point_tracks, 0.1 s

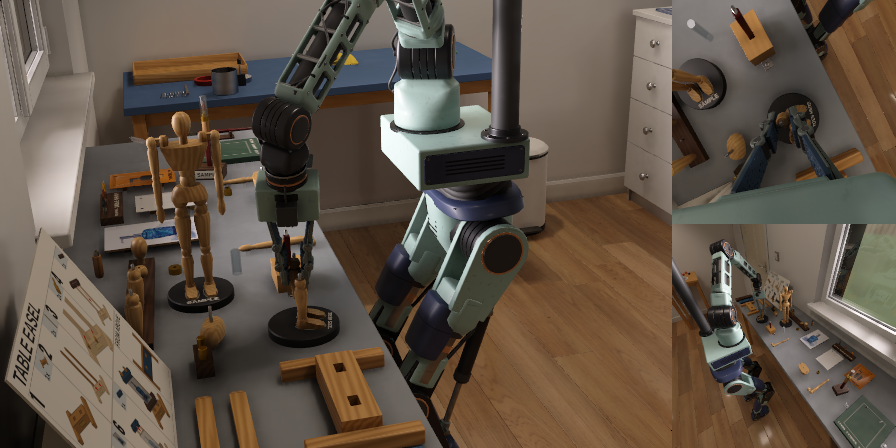R -67 78 1484, 4 80 60, 100 -3 -4, 20. Base. Camera 723, -5 -93 -37
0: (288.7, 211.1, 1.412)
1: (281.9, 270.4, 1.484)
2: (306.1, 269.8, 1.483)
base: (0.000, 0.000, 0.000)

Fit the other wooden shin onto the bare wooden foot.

0: (294.0, 211.7, 1.412)
1: (289.9, 270.8, 1.484)
2: (309.0, 270.4, 1.482)
